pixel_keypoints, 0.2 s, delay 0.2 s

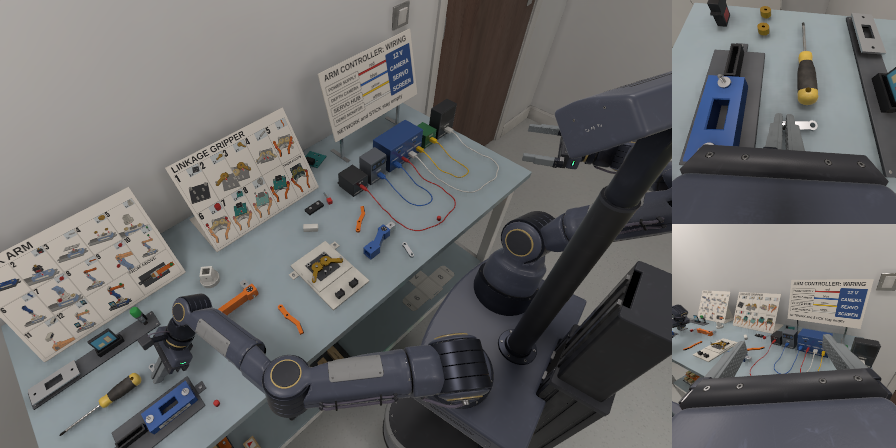R 524 -220 1073, -91 -22 35, 39 -76 52, 110. L -448 383 1002, -50 82 29, -62 -57 53, 4. Base. Camera 1007, -6 -64 -76

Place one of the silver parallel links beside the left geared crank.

R742387500 L342663490322712489325720493 B500500500
